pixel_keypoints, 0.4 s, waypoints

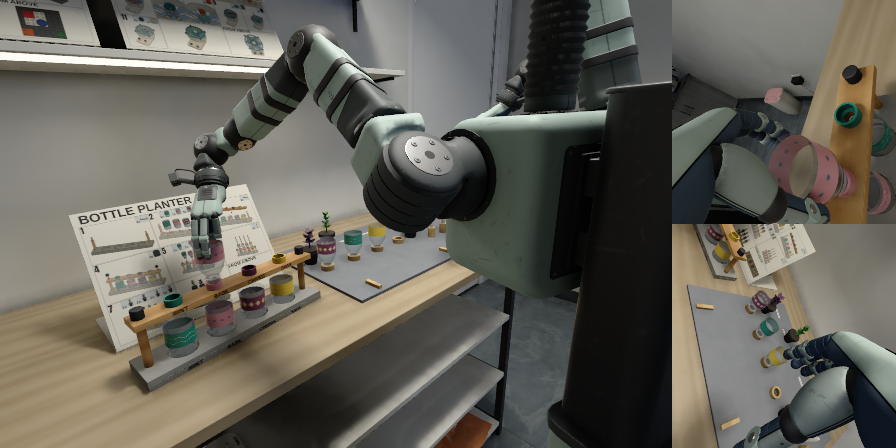R 376 -188 885, 5 96 28, -96 -3 28, 81, tips 13 -10 103, 18 89 104, 3 90 105, -11 90 102. L -246 44 668, 6 96 27, -13 -27 96, 66, tips 12 0 105, 20 -79 105, 5 -79 105, -8 -34 55. Base. Camera 1218, -5 -96 -28

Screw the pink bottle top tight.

R648315501666388500624390501 L362442500377523495368543507t500497500i500506501m500505500r500501499 B500500500
